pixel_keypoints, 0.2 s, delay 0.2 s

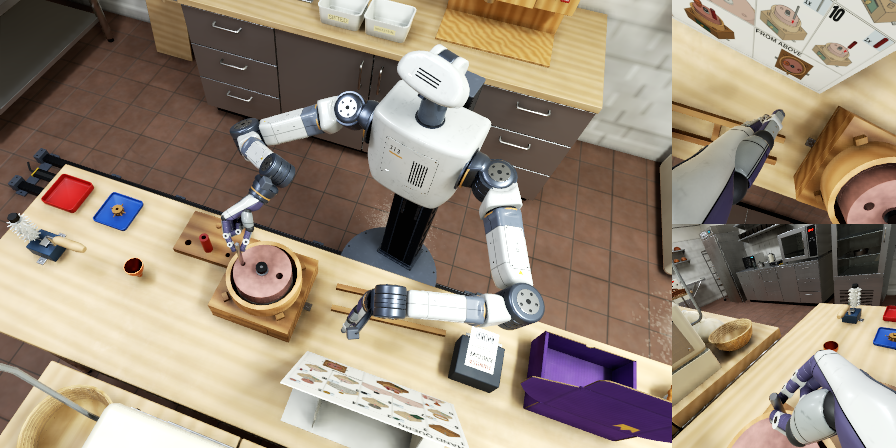R -255 59 1173, 0 99 15, -100 0 -4, 2, tips 15 34 124, 16 56 125, 7 45 62, -10 43 56, -22 41 51. L 4 190 1171, -67 -33 66, -27 -73 -63, 29, tips 56 -104 74, 27 -144 97, 5 -153 102, -18 -145 97, -39 -123 85. Base. Camera 2134, 4 -52 -85

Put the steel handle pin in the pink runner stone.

R401465509405534507400534507t501511496i502490496m500500500r500500500l500499500 L534640500498600502503615498t501501501i500500500r500500501l500500500 B500500500
